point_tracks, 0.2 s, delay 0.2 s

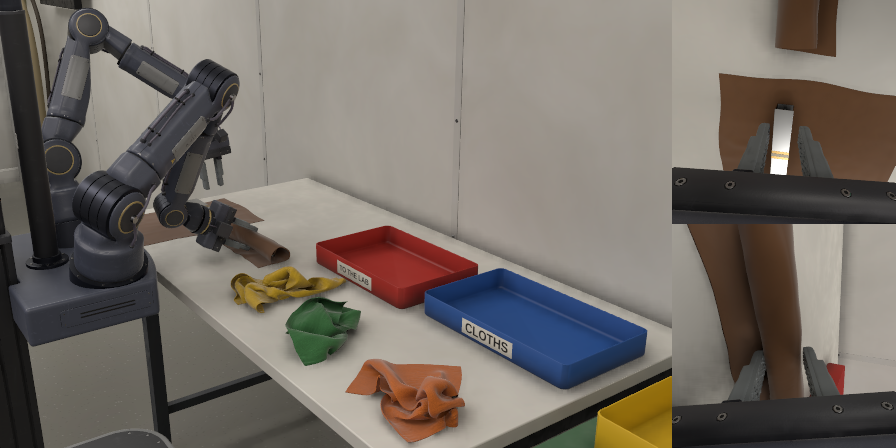R -216 33 1961, 73 30 62, 40 -92 -2, 40. L -326 -109 2110, 10 92 38, -83 29 -48, 30. Base. Camera 1504, -2 -94 -33
0: (206.8, 221.8, 1.886)
1: (242.4, 247.5, 1.961)
2: (251.9, 225.3, 1.960)
10: (204.8, 138.3, 2.065)
11: (203.6, 184.3, 2.098)
12: (220.6, 179.4, 2.122)
base: (0.000, 0.000, 0.000)

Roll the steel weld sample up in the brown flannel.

0: (205.7, 209.5, 1.877)
1: (234.6, 246.1, 1.947)
2: (252.4, 214.9, 1.952)
10: (204.7, 138.2, 2.065)
11: (203.4, 184.2, 2.098)
12: (220.6, 179.2, 2.122)
